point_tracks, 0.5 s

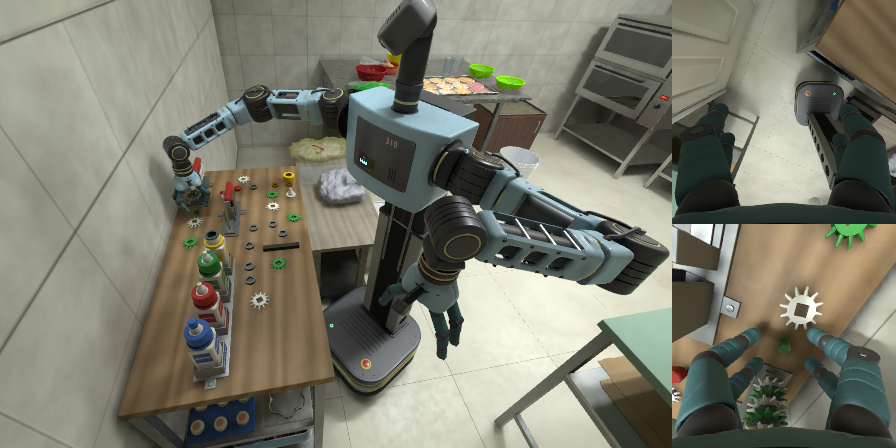R -515 -73 1118, -4 75 66, -80 37 -47, 47, tips 19 -32 131, 19 32 131, -19 31 131, -19 -32 131. L 147 170 553, -4 75 66, -65 -53 55, 112, tips 19 66 131, 19 -66 131, -19 -66 131, -19 66 131. Base. Camera 1628, 5 -75 -66
0: (184.4, 175.0, 1.038)
1: (203.0, 200.0, 1.133)
2: (184.2, 206.3, 1.102)
3: (0.019, -0.032, 0.131)
4: (0.019, 0.032, 0.131)
5: (-0.019, 0.031, 0.131)
6: (-0.019, -0.032, 0.131)
10: (433.7, 275.4, 0.473)
11: (389.4, 293.6, 0.589)
12: (447.6, 344.7, 0.517)
13: (0.019, 0.066, 0.131)
14: (0.019, -0.066, 0.131)
15: (-0.019, -0.066, 0.131)
16: (-0.019, 0.066, 0.131)
base: (0.000, 0.000, 0.000)

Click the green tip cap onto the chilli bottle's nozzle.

0: (185.0, 177.2, 1.041)
1: (200.5, 202.9, 1.131)
2: (187.8, 207.1, 1.110)
3: (0.019, -0.020, 0.131)
4: (0.019, 0.020, 0.131)
5: (-0.019, 0.020, 0.131)
6: (-0.019, -0.020, 0.131)
10: (433.6, 275.3, 0.474)
11: (389.3, 293.5, 0.589)
12: (447.6, 344.6, 0.517)
